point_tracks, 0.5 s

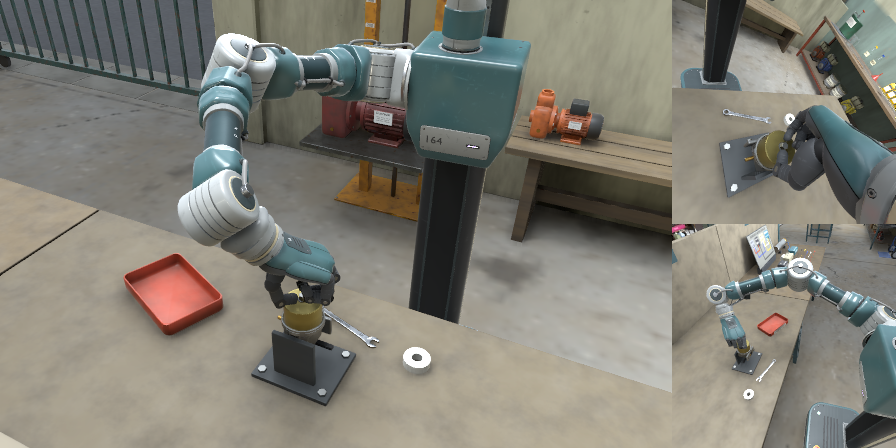R -46 113 813, -1 82 57, 93 -20 30, 6, tips 17 32 106, 18 63 108, 7 43 74, -10 40 66, -21 39 59. Camera 686, 1 -83 -56
0: (301.1, 234.3, 0.745)
1: (294.1, 304.4, 0.809)
2: (311.6, 300.0, 0.817)
3: (0.017, 0.032, 0.106)
4: (0.018, 0.063, 0.108)
5: (0.007, 0.043, 0.074)
6: (-0.010, 0.040, 0.066)
7: (-0.021, 0.039, 0.059)

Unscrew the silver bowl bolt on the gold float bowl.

0: (297.8, 233.6, 0.745)
1: (294.2, 297.3, 0.821)
2: (306.8, 306.3, 0.805)
4: (0.017, 0.064, 0.108)
5: (0.007, 0.043, 0.075)
